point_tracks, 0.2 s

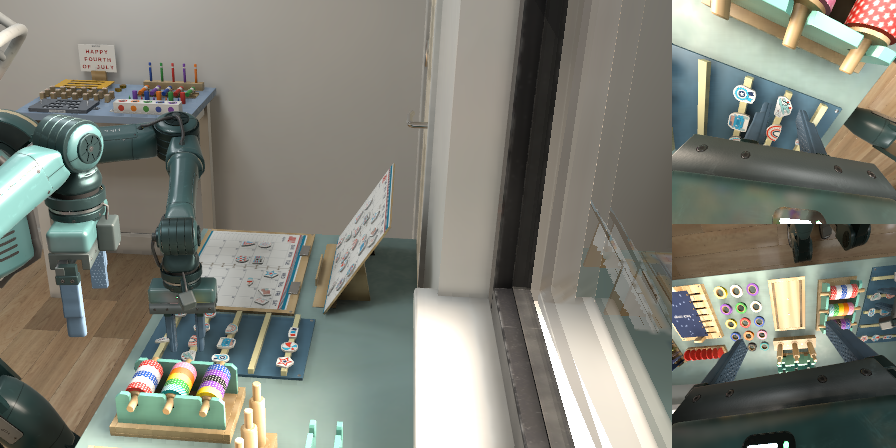R -311 98 996, -2 91 41, -5 -41 91, 110. L -263 210 1397, -1 91 41, -100 1 -5, 36. Base. Camera 795, 2 -91 -41
0: (76.6, 212.9, 0.947)
1: (74.8, 327.8, 0.937)
2: (99.3, 276.4, 1.055)
10: (181.4, 282.3, 1.348)
11: (170.1, 342.6, 1.396)
12: (202.1, 342.0, 1.398)
base: (0.000, 0.000, 0.000)

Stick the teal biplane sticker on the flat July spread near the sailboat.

0: (76.6, 213.0, 0.947)
1: (74.8, 327.9, 0.937)
2: (99.3, 276.4, 1.055)
10: (182.2, 285.2, 1.351)
11: (170.9, 345.3, 1.399)
12: (202.8, 344.8, 1.401)
